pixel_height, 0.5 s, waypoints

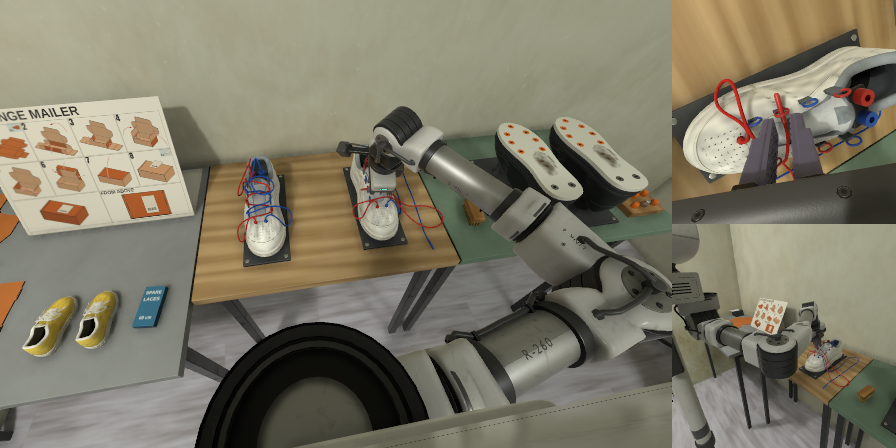R 90 500 491, -7 93 36, -2 -37 93, 13. Base. Head -9 54. Camera 619, 0 80 59, 100 0 0

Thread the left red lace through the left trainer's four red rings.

R362185114503499475500 B500500500 E502499
